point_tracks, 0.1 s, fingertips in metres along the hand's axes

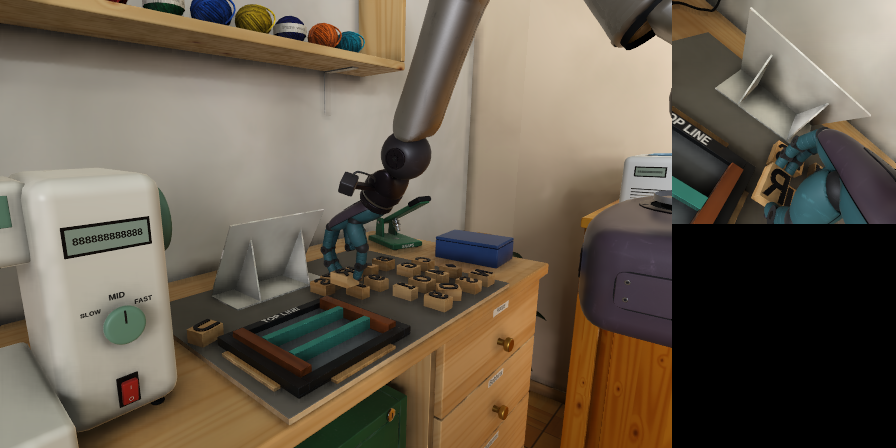R 19 82 741, 1 98 21, -71 -14 69, 38, tips 15 21 124, 24 74 125, 7 74 125, -10 41 57, -21 41 52. Base. Camera 1062, -1 -98 -20
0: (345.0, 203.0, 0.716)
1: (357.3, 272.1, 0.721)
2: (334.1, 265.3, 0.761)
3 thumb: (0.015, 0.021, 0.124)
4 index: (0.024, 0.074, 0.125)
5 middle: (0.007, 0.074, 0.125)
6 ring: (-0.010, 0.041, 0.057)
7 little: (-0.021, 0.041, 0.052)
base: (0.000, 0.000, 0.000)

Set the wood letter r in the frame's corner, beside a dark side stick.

0: (317.2, 207.9, 0.666)
1: (327.6, 281.1, 0.676)
2: (310.2, 275.2, 0.706)
3 thumb: (0.016, 0.032, 0.122)
4 index: (0.023, 0.068, 0.124)
5 middle: (0.006, 0.069, 0.124)
